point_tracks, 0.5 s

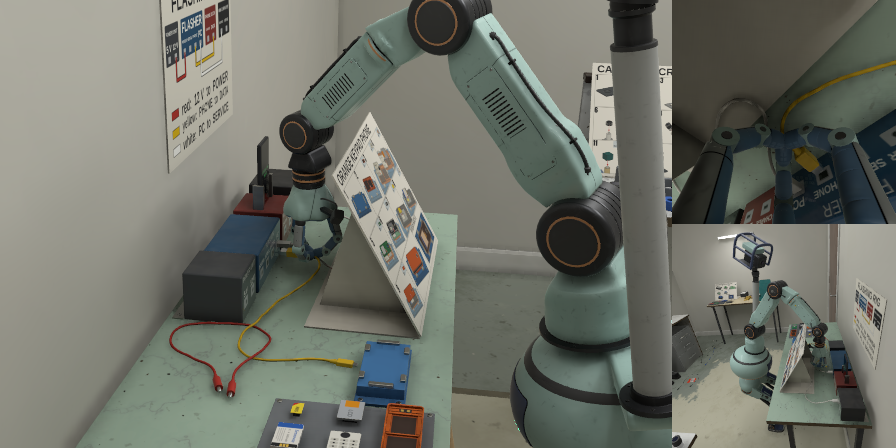R -45 64 1626, 2 91 41, -100 5 -6, 0, tips 0 -6 132, 5 4 132, -6 3 131. Base. Camera 1472, 2 -93 -36
0: (308.5, 197.8, 1.578)
1: (316.1, 256.8, 1.627)
2: (305.5, 257.4, 1.626)
3: (0.000, -0.006, 0.132)
4: (0.005, 0.004, 0.132)
5: (-0.006, 0.003, 0.131)
base: (0.000, 0.000, 0.000)

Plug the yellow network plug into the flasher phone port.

0: (308.2, 196.9, 1.588)
1: (317.3, 257.3, 1.630)
2: (301.3, 258.1, 1.628)
3: (0.000, 0.009, 0.120)
4: (-0.014, -0.009, 0.113)
5: (0.012, -0.007, 0.113)
